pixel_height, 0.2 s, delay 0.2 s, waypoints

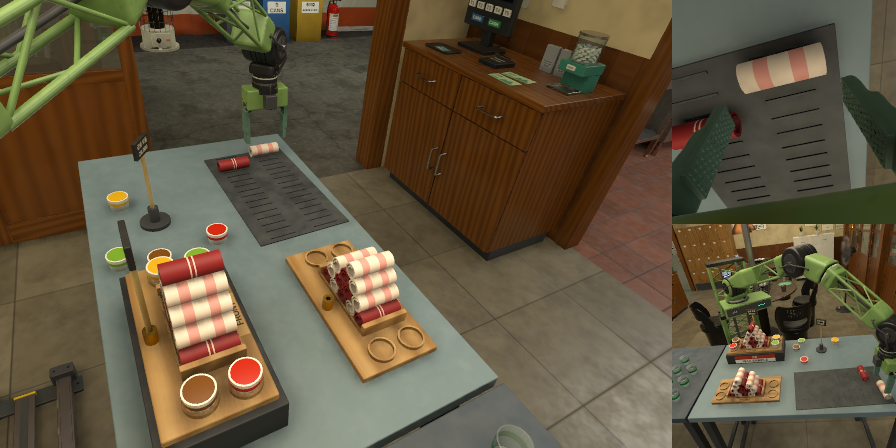R -148 527 1085, 0 100 -1, 86 0 51, 93. Base. Camera 595, 6 60 80, 100 -9 0

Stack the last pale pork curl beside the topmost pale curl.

R262136058501500500500 B500500500
